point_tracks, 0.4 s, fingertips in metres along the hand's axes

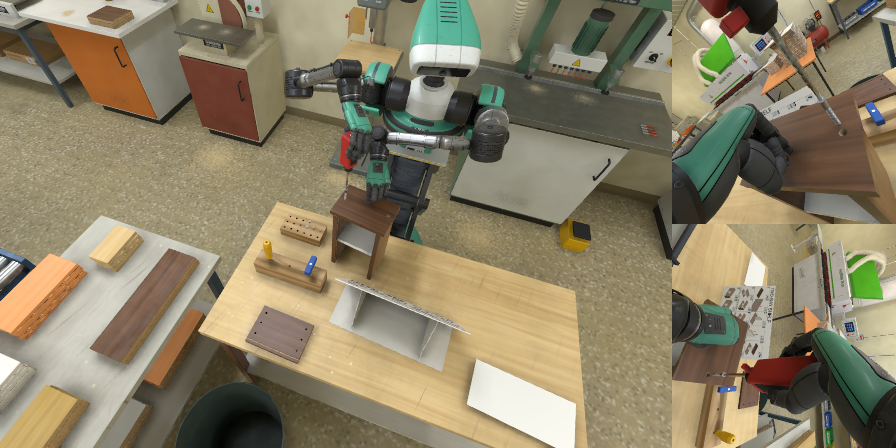R 44 -215 1005, -34 75 56, 65 62 -44, 37, tips 16 20 124, 21 72 126, 5 72 125, -13 68 122, -27 68 109. L 113 -78 1158, -7 82 57, 7 -56 82, 0, tips 21 -44 80, 17 -48 125, 6 -44 75, -10 -40 66, -22 -39 60. Base. Camera 1209, 3 -60 -80
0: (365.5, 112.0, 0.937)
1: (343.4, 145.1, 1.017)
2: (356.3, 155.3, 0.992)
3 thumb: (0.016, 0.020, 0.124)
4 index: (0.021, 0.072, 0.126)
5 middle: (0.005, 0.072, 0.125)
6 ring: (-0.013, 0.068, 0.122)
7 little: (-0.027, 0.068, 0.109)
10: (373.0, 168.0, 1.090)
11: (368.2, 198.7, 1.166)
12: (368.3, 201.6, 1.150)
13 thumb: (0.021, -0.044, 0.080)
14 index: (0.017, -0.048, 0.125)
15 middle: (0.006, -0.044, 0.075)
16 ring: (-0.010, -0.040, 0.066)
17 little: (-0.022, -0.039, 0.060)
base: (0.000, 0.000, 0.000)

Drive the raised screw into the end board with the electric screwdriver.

0: (365.3, 111.6, 0.941)
1: (344.9, 145.8, 1.018)
2: (354.5, 153.4, 0.999)
3 thumb: (0.016, 0.034, 0.122)
4 index: (0.020, 0.064, 0.124)
5 middle: (0.004, 0.067, 0.124)
6 ring: (-0.013, 0.065, 0.121)
10: (371.8, 173.7, 1.099)
11: (367.7, 203.4, 1.177)
12: (367.7, 206.5, 1.161)
13 thumb: (0.022, -0.045, 0.080)
14 index: (0.015, -0.061, 0.127)
16 ring: (-0.010, -0.041, 0.066)
